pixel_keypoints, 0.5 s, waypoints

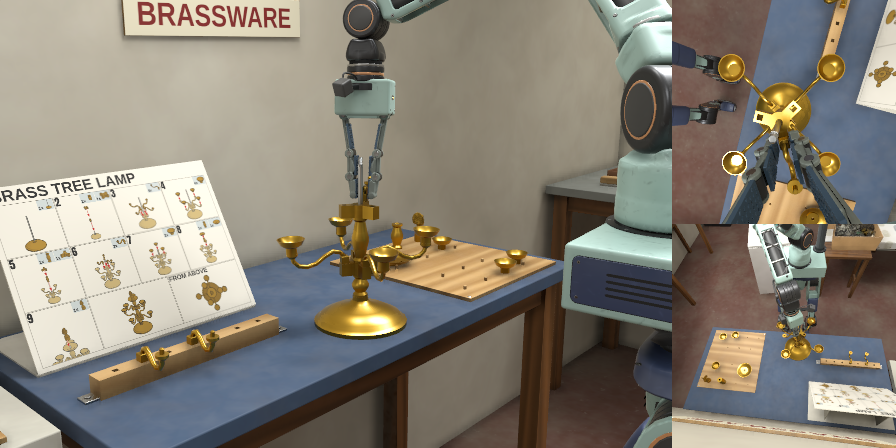R 48 -65 1263, -1 99 14, -97 -5 24, 18. Base. Camera 460, -1 -97 -23

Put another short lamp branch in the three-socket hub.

R528325498540429497513428499 B500500500
